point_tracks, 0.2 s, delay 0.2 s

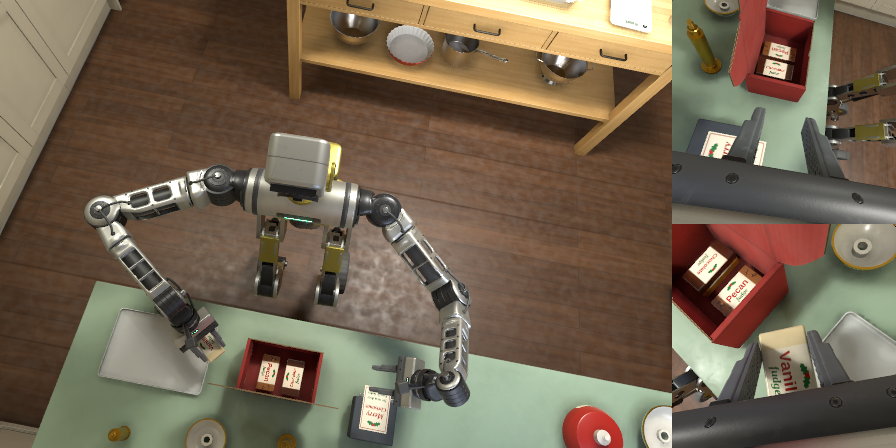R -339 344 1248, 33 72 61, -75 59 -30, 49. L 101 385 1134, -74 13 66, 17 -91 37, 40. Base. Camera 1428, 8 -36 -93
0: (188.2, 322.9, 1.175)
1: (221.5, 340.4, 1.259)
2: (200.7, 357.3, 1.238)
10: (416.9, 382.8, 1.056)
11: (377.1, 365.5, 1.146)
12: (373.7, 390.4, 1.123)
base: (0.000, 0.000, 0.000)

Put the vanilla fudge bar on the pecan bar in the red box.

0: (208.5, 325.8, 1.167)
1: (235.2, 350.9, 1.241)
2: (211.7, 361.2, 1.226)
10: (417.0, 382.8, 1.056)
11: (377.1, 365.5, 1.146)
12: (373.7, 390.4, 1.123)
